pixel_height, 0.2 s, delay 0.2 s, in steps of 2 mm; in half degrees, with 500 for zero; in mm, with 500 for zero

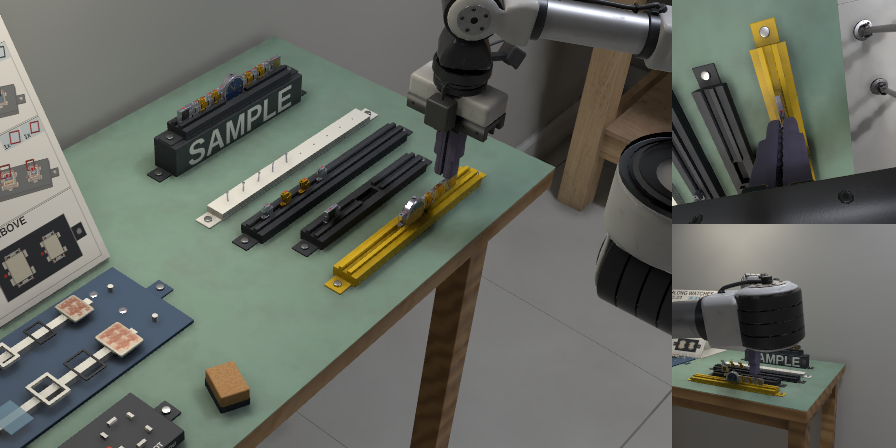R 191 808 1127, 0 100 1, 78 1 -62, 2. Camera 1688, 4 63 78, 100 -7 0

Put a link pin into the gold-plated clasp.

R445168437500500500498
